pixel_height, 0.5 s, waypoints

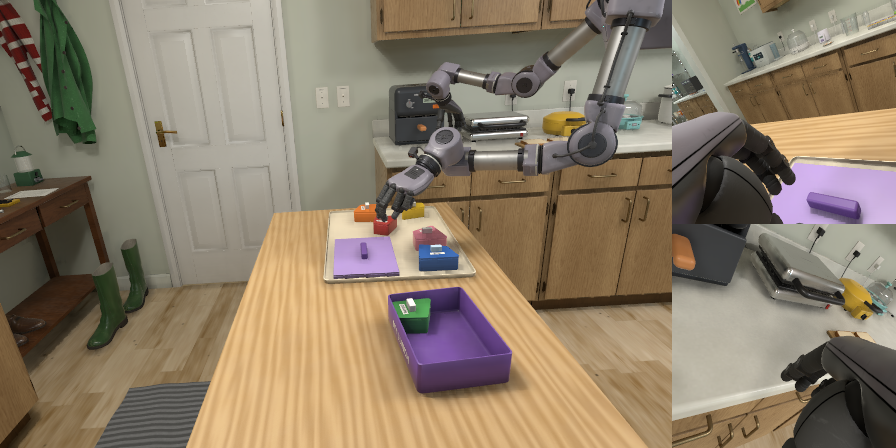R 445 296 1804, -4 100 4, 73 0 69, 96, tips 15 -12 123, 26 105 124, 5 106 125, -16 106 122, -40 102 103. L 109 360 988, -36 93 1, 70 26 66, 34, tips 15 -22 124, 23 -71 125, 5 -72 125, -11 -41 66, -27 -38 59. Base. Camera 475, -2 36 93, 100 6 0

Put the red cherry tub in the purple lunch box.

R445129180500500500500 L381201093501458464501t500501500i500500500m500501500r500500499l500500500 B500500500
